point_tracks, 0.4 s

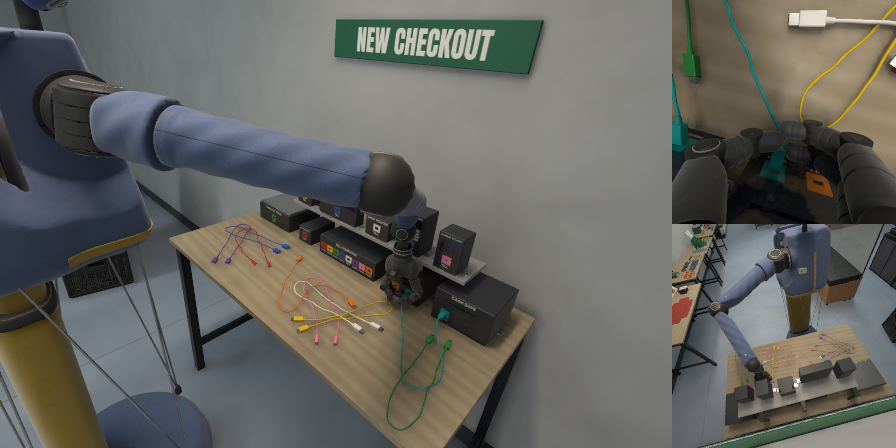R 219 259 1198, 4 92 40, -82 -19 53, 0, tips 0 -11 158, 15 4 159, -15 13 160. Base. Camera 787, 6 -89 -45
0: (401.0, 268.9, 1.150)
1: (402.6, 300.4, 1.192)
2: (397.1, 298.6, 1.203)
3: (0.000, -0.011, 0.158)
4: (0.015, 0.004, 0.159)
5: (-0.015, 0.013, 0.160)
base: (0.000, 0.000, 0.000)

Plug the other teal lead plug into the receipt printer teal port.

0: (403.7, 266.6, 1.157)
1: (405.1, 298.0, 1.200)
2: (399.7, 296.2, 1.210)
3: (0.000, 0.007, 0.145)
4: (0.015, -0.012, 0.149)
5: (-0.015, -0.006, 0.150)
